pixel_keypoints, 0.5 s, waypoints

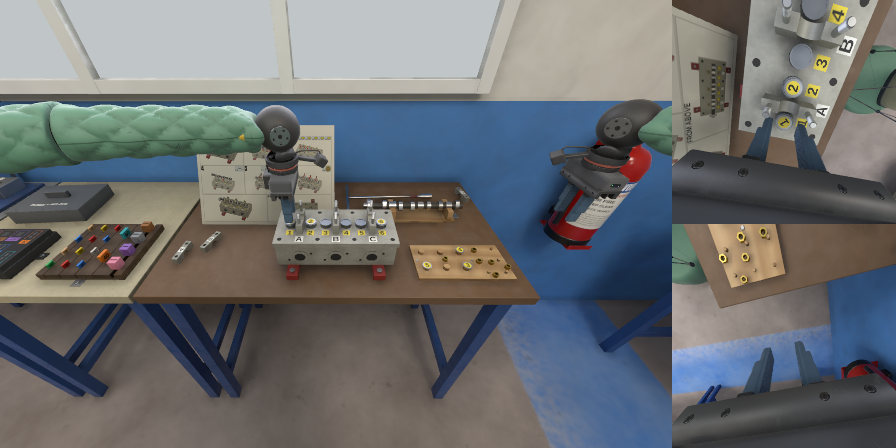R 560 -30 632, 0 77 64, 1 -64 77, 31. L -115 -28 650, 0 77 64, 0 64 -77, 31. Base. Head 0 39. Camera 532, 0 -77 -64

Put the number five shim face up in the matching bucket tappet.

R759413500 L482388417484471425485453430 B500500500
